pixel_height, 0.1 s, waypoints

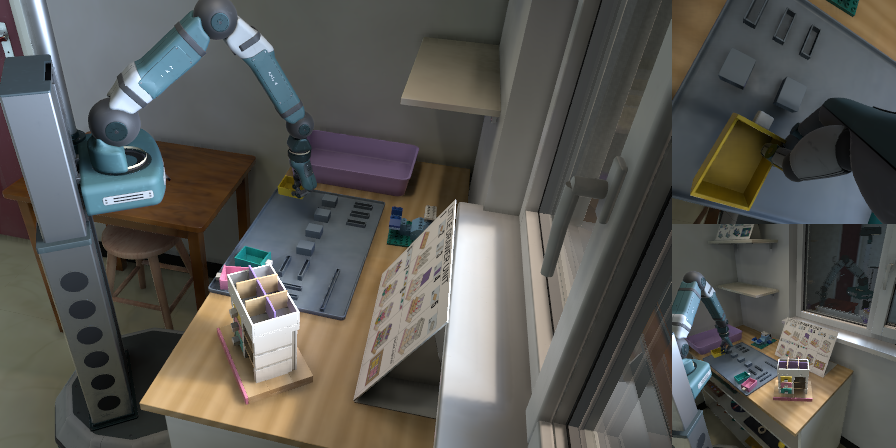R -90 868 1427, -51 80 33, 66 61 -44, 0, tips 33 53 119, 20 51 123, 6 41 64. Base. Camera 948, 3 56 83, 100 -5 0

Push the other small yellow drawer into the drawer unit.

R282197115499538503500t490501500i500497499m500501500 B500500500
